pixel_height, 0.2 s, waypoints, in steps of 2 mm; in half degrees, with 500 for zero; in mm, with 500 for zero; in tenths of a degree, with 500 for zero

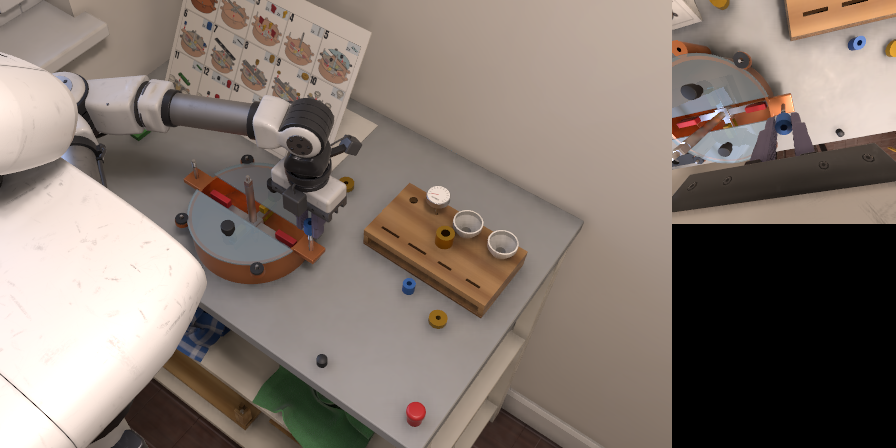R -36 995 756, 0 100 0, 80 0 -60, 21. Base. Camera 1949, 0 80 61, 100 -1 0

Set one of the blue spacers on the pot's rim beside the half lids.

R309227474500500500480 B500500500
